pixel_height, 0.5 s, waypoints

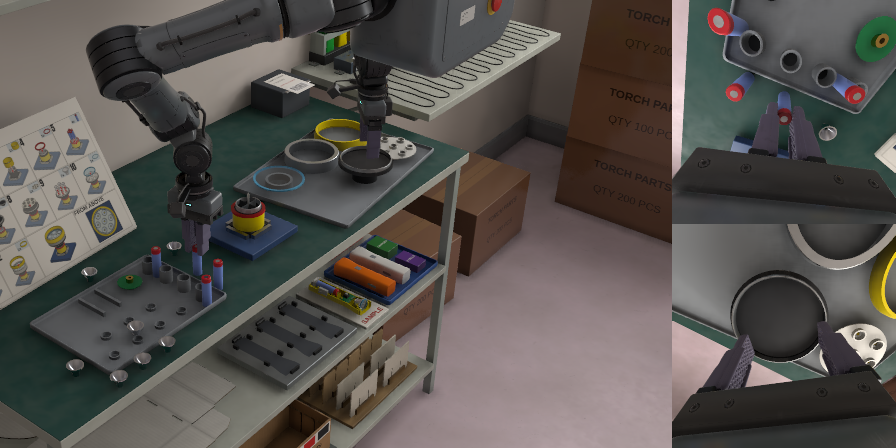R 120 1035 2036, 1 100 -1, -16 1 99, 78. L -230 1052 1605, 0 100 0, -91 0 41, 17. Base. Camera 1125, 2 53 85, 100 -4 0

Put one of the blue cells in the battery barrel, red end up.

R368143090 L208201147500486500496
